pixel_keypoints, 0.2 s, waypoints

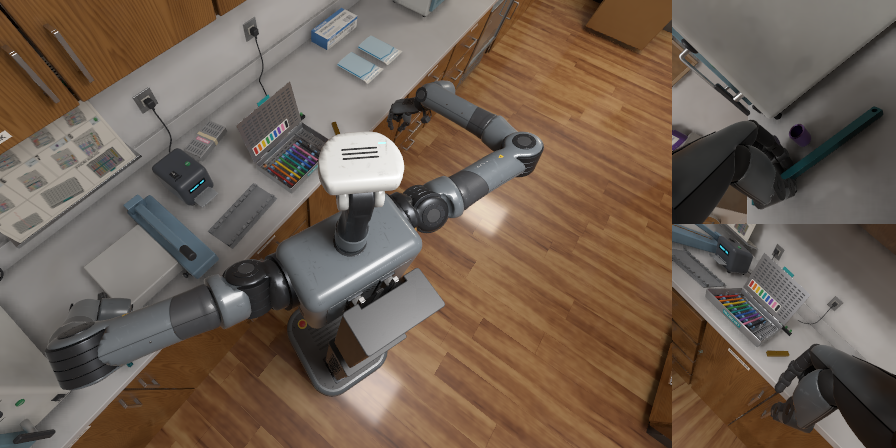R 227 -366 1247, -4 45 89, -88 -45 18, 5, tips 17 31 124, 25 61 125, 6 44 75, -13 41 66. L -671 385 1009, -7 46 88, 60 -69 41, 14, tips 17 -32 124, 25 -62 125, 6 -61 125, -13 -40 66. Base. Camera 1121, 4 -44 -90

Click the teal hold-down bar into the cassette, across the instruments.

R566317498563357498555351499t499500500i500500500m500500499r500500499 L257679499283683497277692502t500499499i499507500m500503500r500500500 B500500500
